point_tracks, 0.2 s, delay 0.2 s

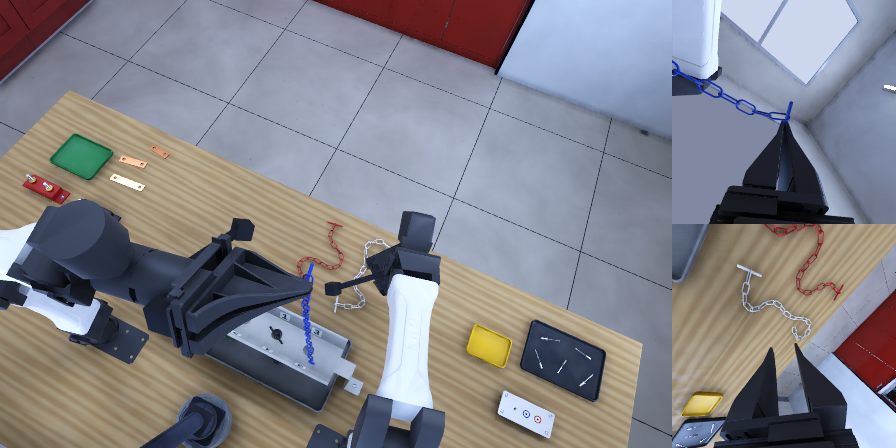R 77 104 914, -2 6 100, -42 -91 5, 27. L -36 63 446, 94 23 -24, 5 -82 -57, 2. Camera 1788, 6 -44 -90
0: (379.5, 276.9, 0.794)
1: (377.1, 284.1, 0.913)
2: (367.4, 263.1, 0.915)
10: (195.6, 256.5, 0.475)
11: (299.4, 277.5, 0.440)
12: (299.2, 294.0, 0.452)

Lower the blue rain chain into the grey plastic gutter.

0: (379.4, 276.9, 0.794)
1: (377.1, 284.2, 0.913)
2: (367.4, 263.2, 0.915)
10: (195.7, 256.5, 0.475)
11: (299.4, 278.3, 0.441)
12: (299.3, 293.0, 0.452)
